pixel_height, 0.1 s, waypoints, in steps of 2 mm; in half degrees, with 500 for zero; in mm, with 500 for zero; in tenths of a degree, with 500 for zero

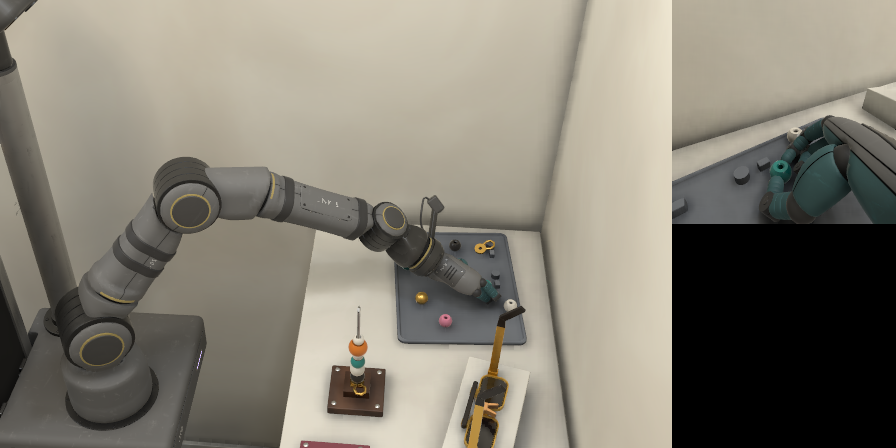R 247 996 1016, 58 71 40, 56 0 -83, 8, tips 15 24 91, 15 54 93, 6 37 62. Base. Camera 1824, 0 65 76, 100 0 0

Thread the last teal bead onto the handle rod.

R486286414500499500497t500501498i501495497m500500497 B500500500
